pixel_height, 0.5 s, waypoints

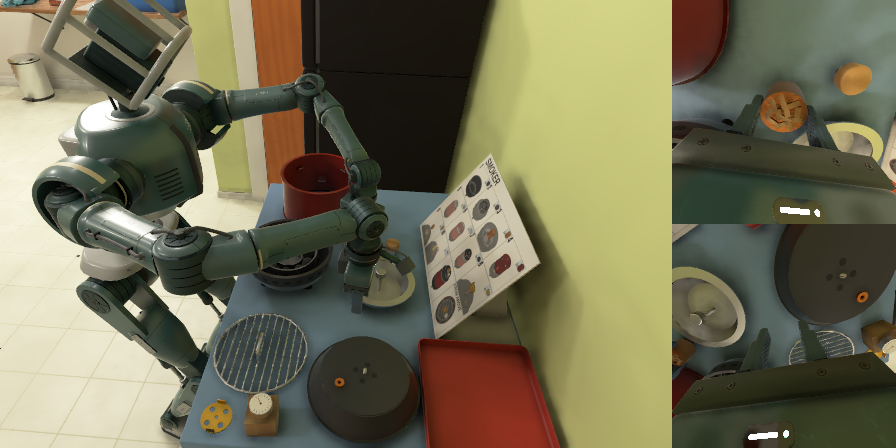R 63 654 575, 0 100 0, -24 0 -97, 40. L 83 747 876, -1 100 1, 83 1 -55, 57. Base. Camera 803, 2 62 78, 100 -2 0

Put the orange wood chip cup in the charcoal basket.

R358298149500500500500 L343215144500500500490 B500500500
